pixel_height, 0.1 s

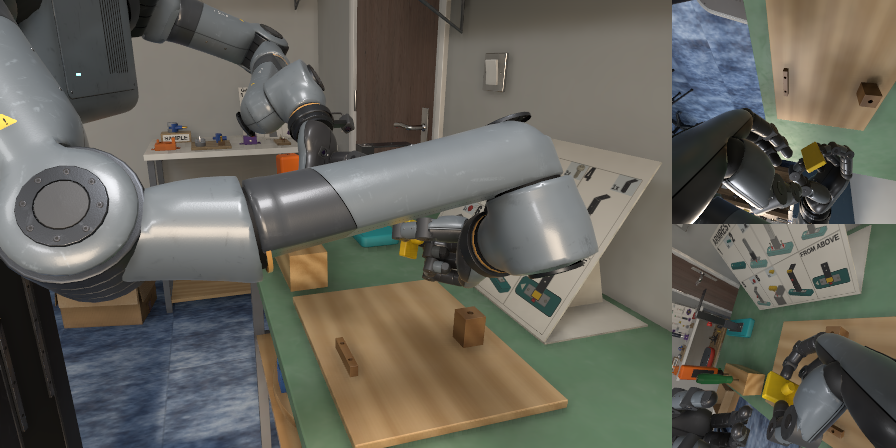R 87 216 570, -77 17 61, 58 59 57, 14, tips 18 25 108, 26 66 109, 6 45 64, -14 43 57. L 46 165 599, 72 13 -68, 43 -86 29, 32, tips 17 -23 124, 26 -71 125, 6 -71 125, -13 -40 67. Camera 400, 0 32 95, 100 1 0

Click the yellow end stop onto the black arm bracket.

R402228200509504516486t501508497i499490495m500500500r500500500 L372196235500500500501t500500500i500500500m500500500r500500500
